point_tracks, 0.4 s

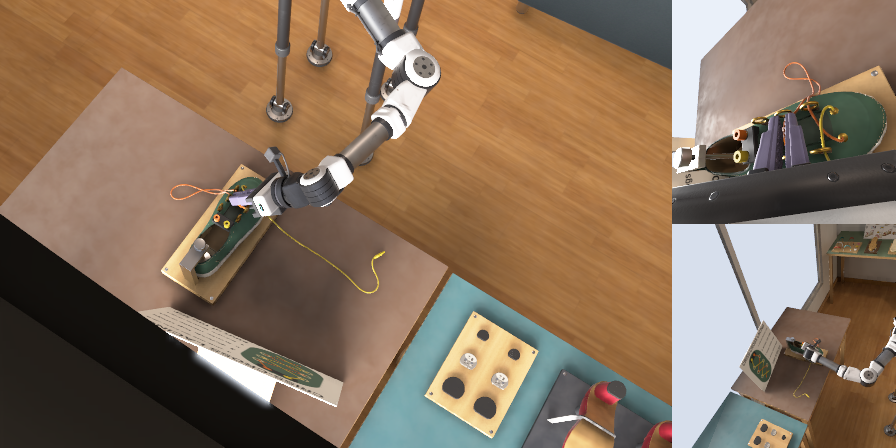R -217 -56 1703, -82 9 57, 44 -54 71, 5. Base. Camera 1699, 8 -35 -93
0: (278.7, 191.6, 1.635)
1: (233.3, 200.5, 1.694)
2: (239.5, 194.5, 1.712)
base: (0.000, 0.000, 0.000)

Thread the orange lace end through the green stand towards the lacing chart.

0: (282.3, 193.6, 1.633)
1: (237.5, 202.2, 1.695)
2: (242.3, 197.3, 1.709)
